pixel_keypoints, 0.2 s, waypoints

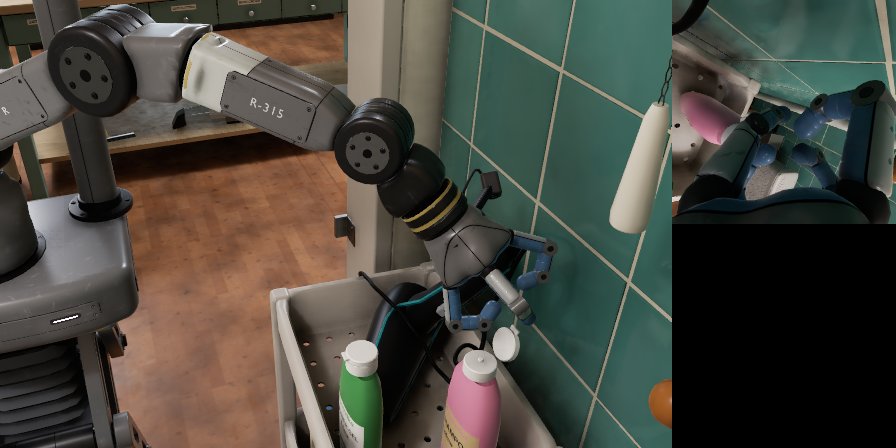R 187 89 667, 66 73 19, 4 22 -98, 6, tips 0 0 123, 19 0 91, 0 19 91, -19 0 91. Camera 1543, 0 -84 -54

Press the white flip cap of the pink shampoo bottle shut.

R613518512685643508692654515t500500500i500500501m500500500r500500501
